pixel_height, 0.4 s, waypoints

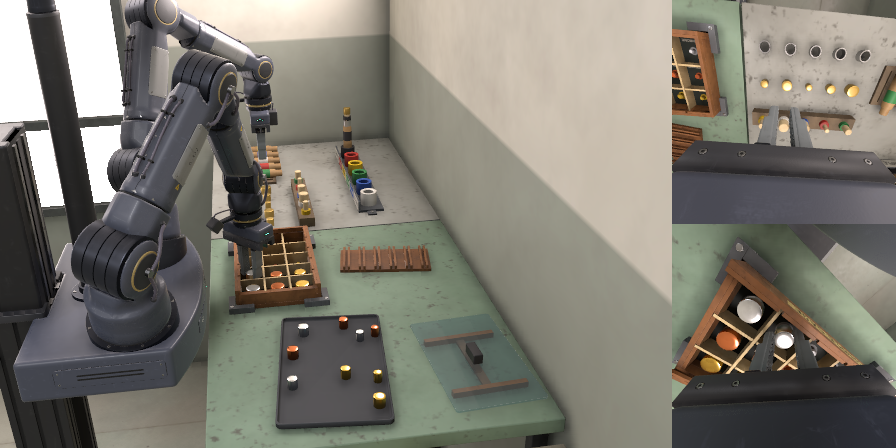R -211 797 1451, 0 100 0, -79 0 61, 25. L -210 655 1820, 0 100 0, -13 0 99, 14. Base. Camera 840, -1 43 90, 100 3 0

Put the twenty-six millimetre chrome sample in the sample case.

R251273034500500500510 L261152185500500500500 B500500500
